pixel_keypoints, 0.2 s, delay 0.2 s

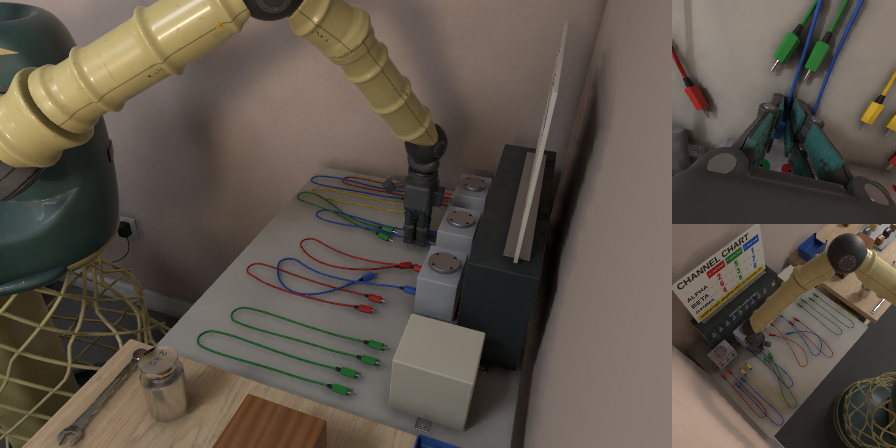R 185 25 1214, 0 83 55, 39 -51 77, 13. Base. Camera 709, 0 -83 -55

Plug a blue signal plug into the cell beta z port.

R583430480578503485580496477 B500500500
